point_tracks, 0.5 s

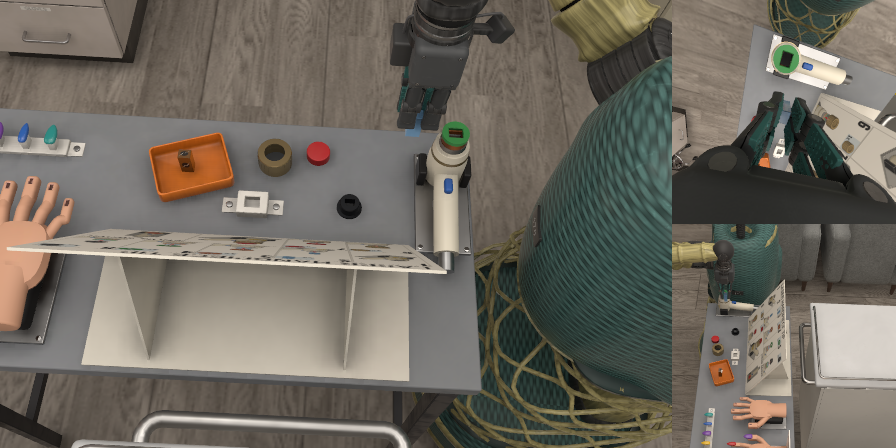R 104 -142 820, -5 46 88, -4 88 -47, 13. Camera 844, 4 -45 -89
0: (436.4, 40.7, 0.713)
1: (417.9, 98.2, 0.827)
2: (418.5, 119.8, 0.812)

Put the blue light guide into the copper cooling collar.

0: (488.7, 38.3, 0.727)
1: (464.6, 97.0, 0.839)
2: (465.9, 114.6, 0.826)
